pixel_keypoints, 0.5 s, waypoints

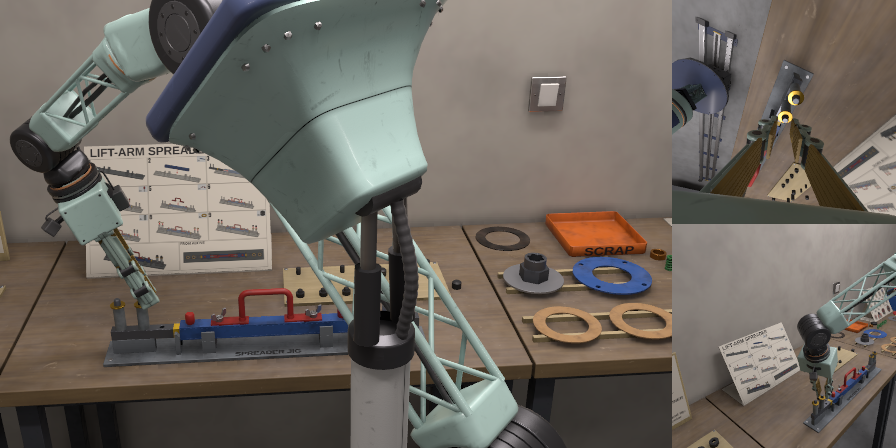R -358 125 1483, 35 78 51, -34 -40 85, 26. Base. Camera 869, 0 -91 -42

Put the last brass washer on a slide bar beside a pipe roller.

R277524500311610496307588504 B500500500
